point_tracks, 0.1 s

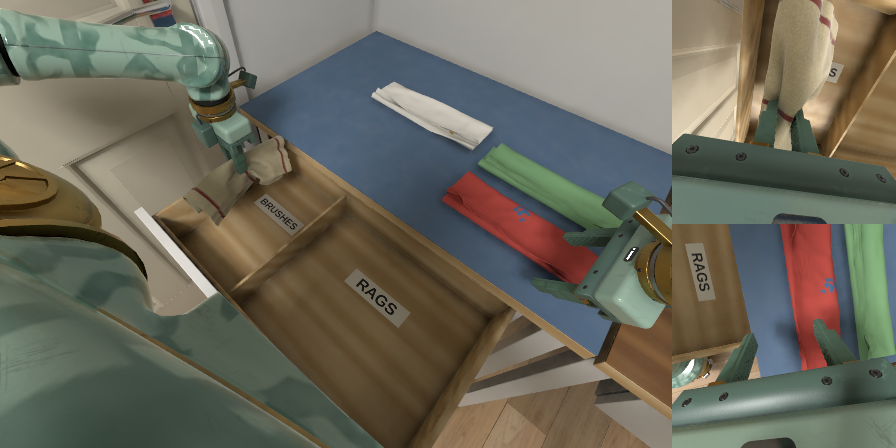R 304 52 415, -11 5 99, 64 -76 11, 70. L -196 -120 608, 0 56 83, 73 56 -38, 17. Base. Head 40 56. Camera 1235, 0 -56 -83
0: (663.0, 269.8, 0.296)
1: (540.5, 287.3, 0.410)
2: (577.3, 235.6, 0.421)
10: (216.6, 110.2, 0.508)
11: (241.8, 167.2, 0.600)
12: (230.2, 158.0, 0.615)
base: (0.000, 0.000, 0.000)
head: (0.696, 0.978)

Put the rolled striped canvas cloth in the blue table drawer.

0: (663.1, 270.0, 0.296)
1: (540.6, 287.3, 0.411)
2: (577.5, 235.6, 0.421)
10: (217.1, 111.1, 0.509)
11: (240.9, 166.9, 0.603)
12: (231.1, 159.0, 0.614)
